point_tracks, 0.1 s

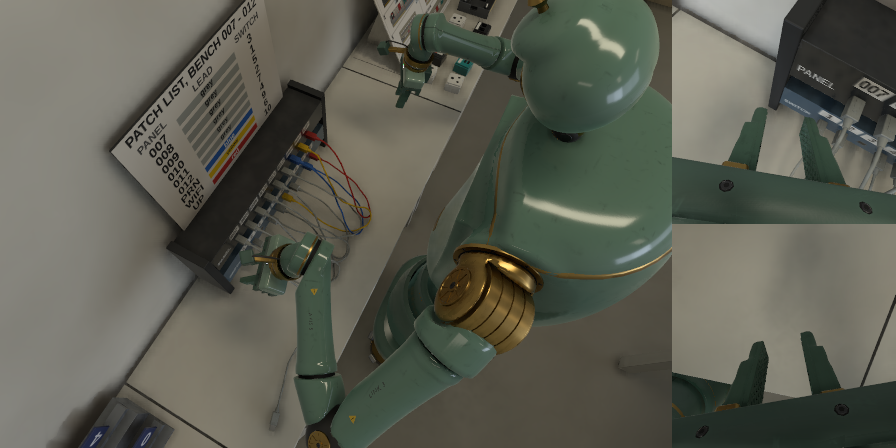R 173 -339 1072, -16 40 90, 5 -91 41, 33. L -186 100 854, -68 20 71, 16 -90 41, 33. Base. Camera 998, -2 -41 -91
0: (414.3, 62.4, 0.964)
1: (399.4, 104.2, 1.061)
2: (399.2, 88.9, 1.083)
10: (281.0, 262.7, 0.769)
11: (251.2, 258.3, 0.865)
12: (245.0, 281.7, 0.843)
base: (0.000, 0.000, 0.000)

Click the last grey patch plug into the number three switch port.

0: (414.4, 62.3, 0.963)
1: (399.4, 104.1, 1.061)
2: (399.2, 88.8, 1.083)
10: (281.7, 273.8, 0.777)
11: (248.7, 274.7, 0.866)
12: (246.7, 298.7, 0.844)
